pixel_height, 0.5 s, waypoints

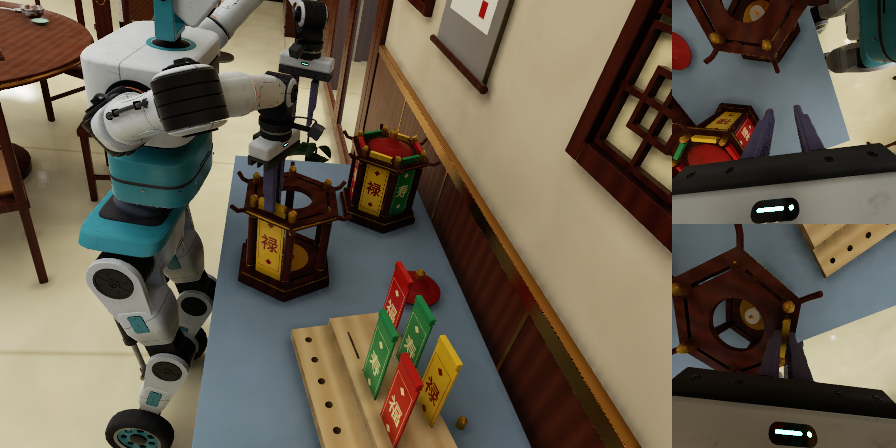R -55 585 883, 3 100 0, -43 2 -90, 11. L -18 507 1180, 0 100 0, -98 0 18, 35. Base. Camera 834, 8 57 82, 99 -15 0

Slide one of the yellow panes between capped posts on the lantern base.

R271207237500500500489 B500500500
